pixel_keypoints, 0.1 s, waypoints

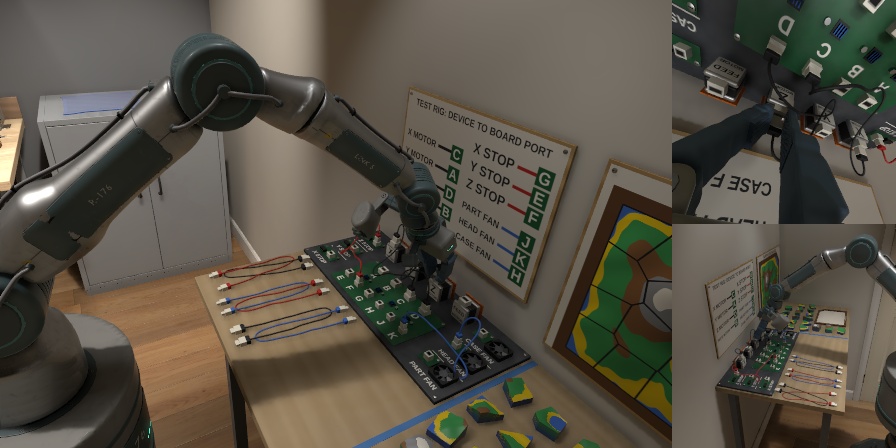R 209 98 954, 29 63 72, -65 -42 63, 15. Base. Camera 628, 5 -87 -49

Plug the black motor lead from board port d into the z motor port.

R588518504599573508592566498 B500501500
